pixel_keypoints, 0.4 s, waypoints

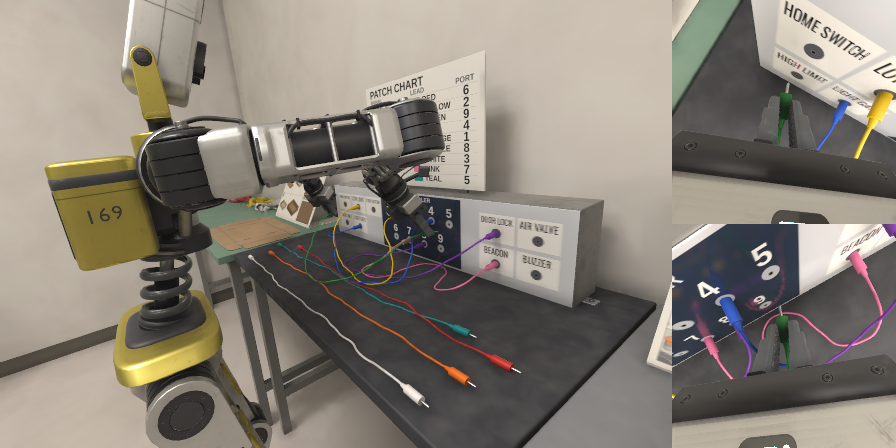R 233 17 809, 64 69 33, 25 22 -94, 12. L -15 -47 1214, 47 63 62, 75 9 -66, 13. Base. Camera 371, -12 -96 -26

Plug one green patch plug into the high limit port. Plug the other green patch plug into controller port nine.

R571489527589533537594535554 L484464529503497519500495515 B500500500
